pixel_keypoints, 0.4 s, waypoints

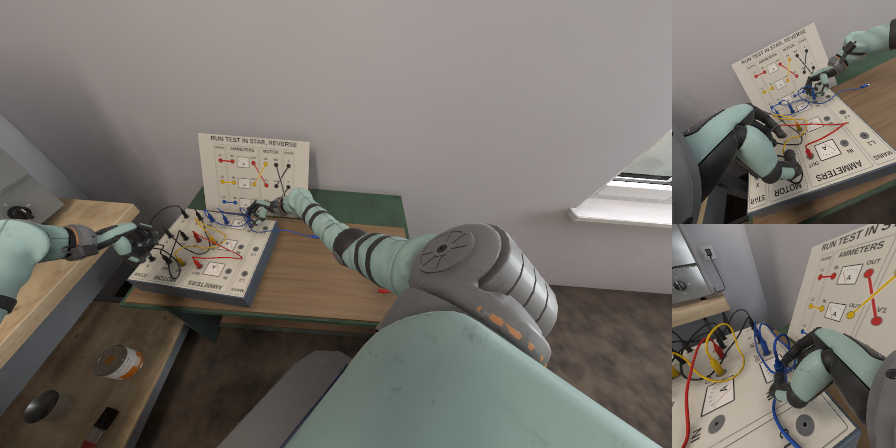R -301 -12 769, -70 71 6, -60 -63 49, 3, tips 13 26 91, 15 45 93, 6 38 53. L -426 62 526, 33 61 72, 4 75 -66, 11, tips 14 -22 90, 14 -57 92, 6 -36 62. Base. Head -46 46. Camera 698, 5 -66 -75

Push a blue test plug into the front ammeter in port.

R434458491410498494409494488t502507497i501493496m500500500 L264490500317545505321532496t500500500i500500500m500500500 B500500500 E500500
